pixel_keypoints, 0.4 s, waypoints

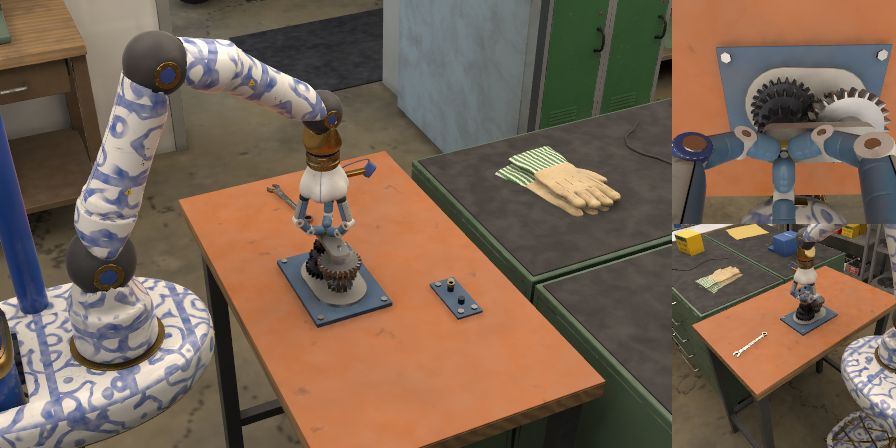R -19 16 1692, 2 82 57, -13 56 -82, 8, tips 0 -12 132, 11 6 133, -9 5 132. Base. Camera 1078, -2 -82 -57

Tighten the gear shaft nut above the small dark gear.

R487429500490504502488519499t500498500i502501500m499500500
